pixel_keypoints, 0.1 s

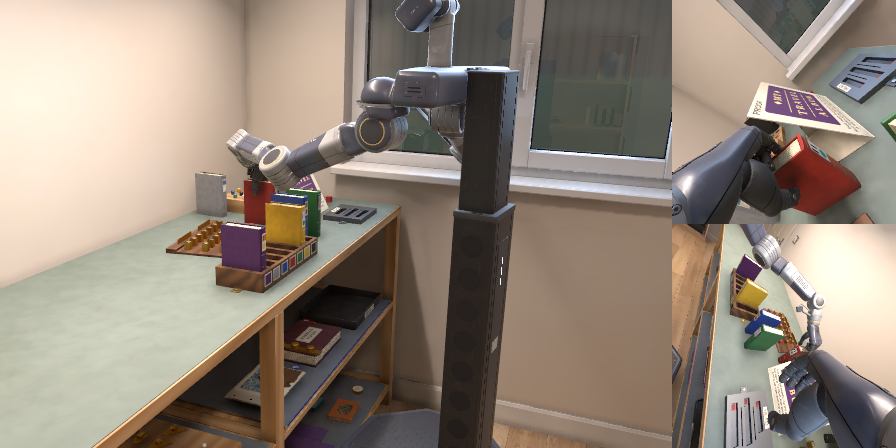R 117 -262 2099, -14 93 34, -86 6 -51, 42, tips 15 18 124, 21 75 125, 4 75 125, -12 76 122, -28 78 109. L -253 -122 2089, -9 83 55, -34 49 -80, 26, tips 15 -19 124, 15 -75 126, 6 -44 74, -10 -40 66, -22 -39 59. Base. Camera 590, 2 -96 -28

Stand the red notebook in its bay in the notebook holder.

R539329500542382501525382499t500500500i500500500m500500500r500500500l500500500 L424396500421448502426441498t500500500i500500500m500500500r500500500l500500500 B500500500
